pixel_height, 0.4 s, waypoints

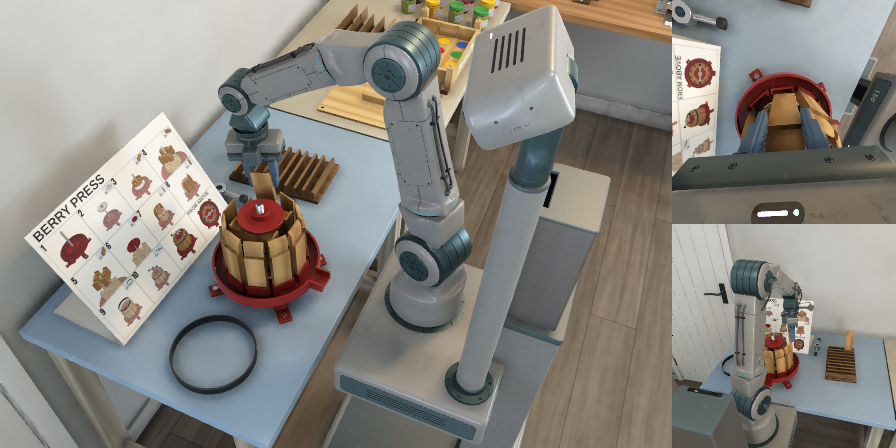R -156 934 995, 10 99 -2, 99 -10 -11, 39. Base. Camera 1146, 0 73 68, 100 0 0

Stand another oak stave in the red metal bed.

R264185193501500500490 B500500500
